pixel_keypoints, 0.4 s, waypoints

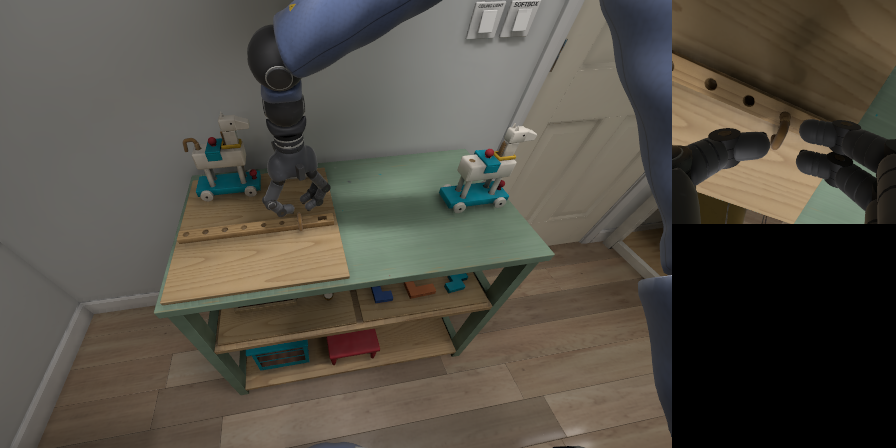R -93 -40 733, 1 69 73, 86 -38 34, 24, tips 0 -24 159, 15 22 160, -15 22 160. Camera 589, 0 -68 -73

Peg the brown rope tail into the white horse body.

R460440547458498544471490540t500501499i500500500m500500500
